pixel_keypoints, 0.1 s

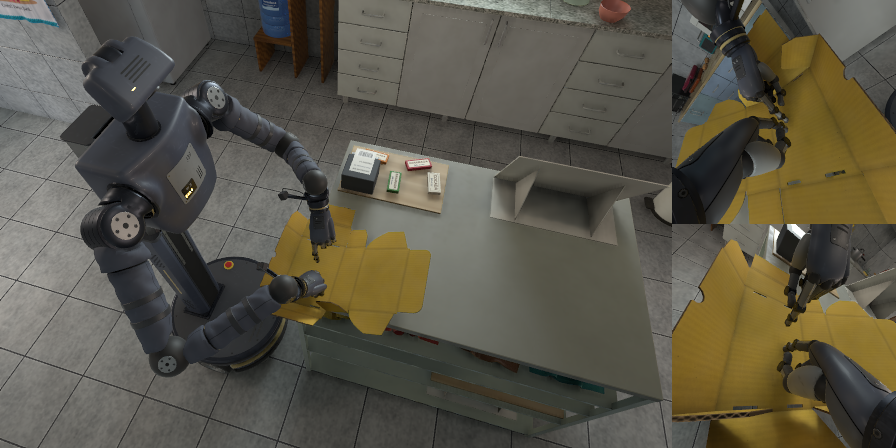R -86 213 1208, -5 60 80, 65 -59 48, 0, tips 33 78 95, 30 112 121, 6 40 64, -10 38 59, -22 37 54. L -43 63 1261, 17 46 87, 1 -89 46, 0, tips 33 -78 95, 31 -102 124, 6 -40 64, -10 -38 59, -22 -37 55. Base. Camera 2002, 1 -56 -83

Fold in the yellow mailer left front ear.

R473575515469609509473604510t500501500i495490504m500500500r500500500l500500500 L474488515482515510481522509t500500500i498493498m500500500r500500500l500500500 B500500500
